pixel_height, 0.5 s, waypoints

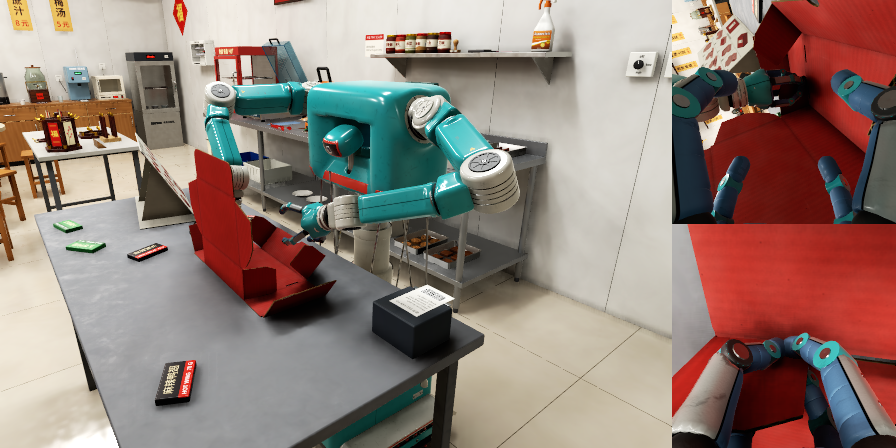R -323 524 1188, -16 98 -13, 98 14 -16, 1, tips 0 -6 123, 7 0 123, 0 8 123, -9 0 121. L -101 397 1054, -60 39 70, 63 77 11, 87, tips 0 51 123, 50 0 123, 0 -50 123, -50 0 123. Base. Camera 547, 0 35 94, 100 1 0

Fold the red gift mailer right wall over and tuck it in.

R224250020501500500501t501516490i476498483m502480486r517498489 L283236130514503509501t500500500i500500500m500500500r500500500 B500500500
